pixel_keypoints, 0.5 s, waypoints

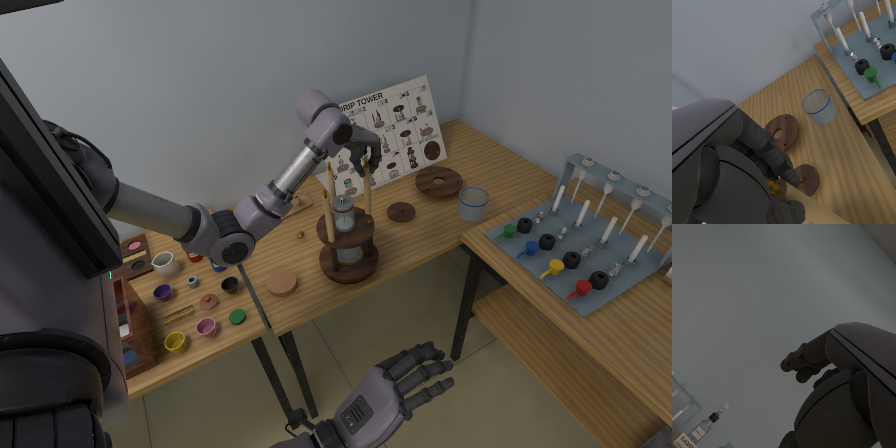R 122 237 588, 84 7 53, 26 -92 -30, 96, tips 15 -12 123, 26 105 124, 5 106 125, -16 106 122, -40 102 103. L 74 -132 975, 10 72 69, -78 49 -39, 9, tips 15 -35 124, 22 -60 125, 5 -59 125, -12 -43 55, -28 -40 51. Base. Camera 925, -10 -72 -69

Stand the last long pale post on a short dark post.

R514757500568782500594689500 L526375528526438528532433524t502481493i499509496m500511495r500501501l500500500 B500500500
